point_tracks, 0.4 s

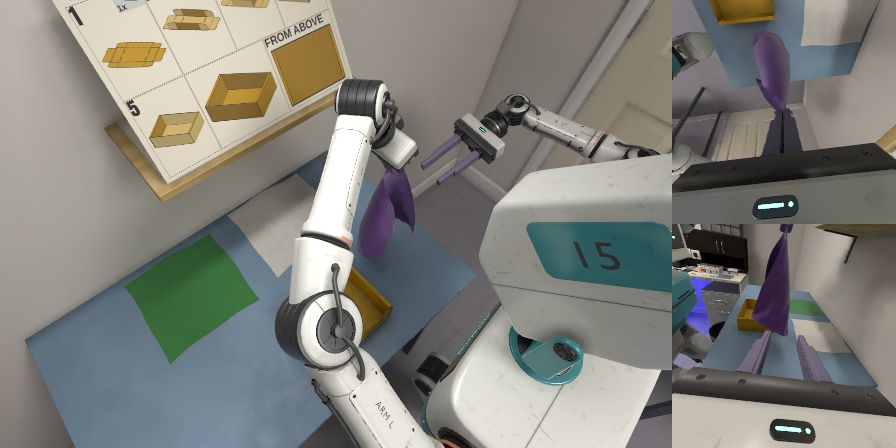R 243 -129 1004, -80 60 -2, -55 -71 43, 48. L 110 -117 794, 29 19 94, -70 -63 34, 2. Base. Camera 969, 2 -54 -84
0: (470.7, 142.0, 1.007)
1: (441.8, 180.1, 0.989)
2: (423.7, 162.0, 1.019)
10: (379.8, 140.6, 0.681)
11: (386.7, 160.4, 0.798)
12: (395.0, 166.8, 0.790)
base: (0.000, 0.000, 0.000)

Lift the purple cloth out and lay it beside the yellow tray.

0: (464.2, 150.9, 0.992)
1: (429.2, 185.5, 0.978)
2: (414.3, 165.7, 1.011)
10: (364.4, 143.6, 0.675)
11: (370.6, 162.1, 0.793)
12: (379.0, 167.3, 0.787)
